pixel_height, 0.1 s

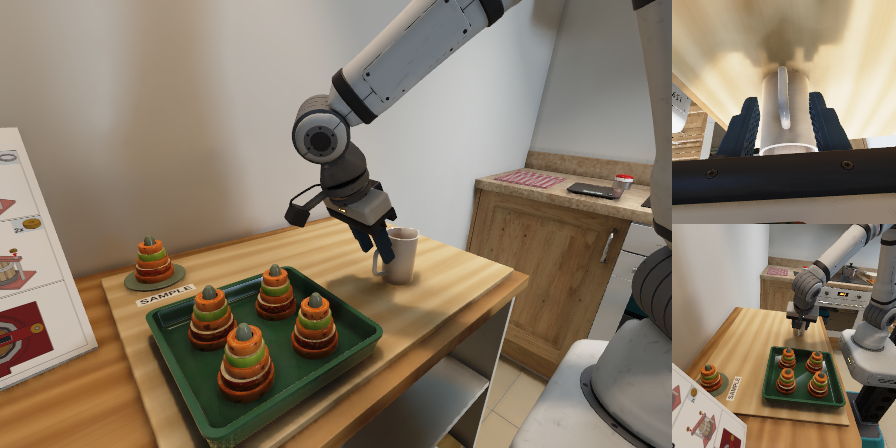R 76 221 485, 41 87 28, -58 1 82, 42. Base. Camera 306, 1 34 94, 100 -4 0

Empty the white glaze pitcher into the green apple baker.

R376261061500500500500 B500500500
